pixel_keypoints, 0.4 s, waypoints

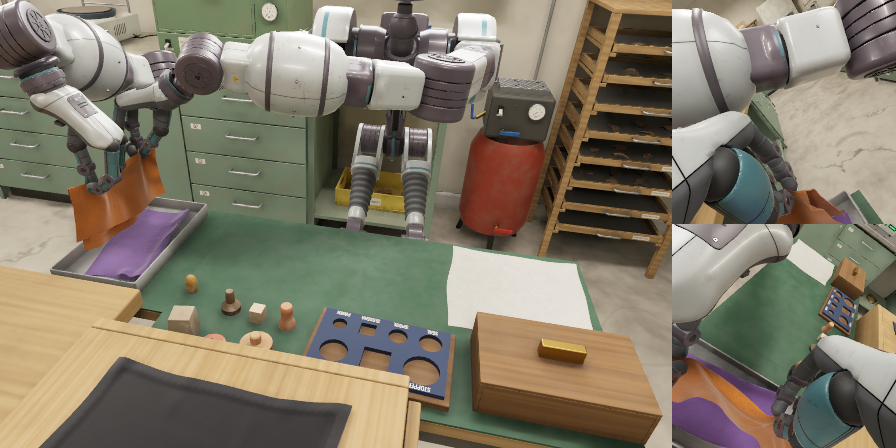R -430 -78 849, -29 78 56, 93 36 -2, 0, tips 22 53 151, 32 69 154, 6 64 151. L -398 -155 977, -27 80 54, 94 34 -4, 0, tips 21 -53 150, 33 -68 153, 5 -68 153. Camera 576, 3 -85 -53

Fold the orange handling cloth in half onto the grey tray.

R246359516237439514249448515t504528486i497480491m501496498 L298318514296400514287394513t505472487i496519491m501509496
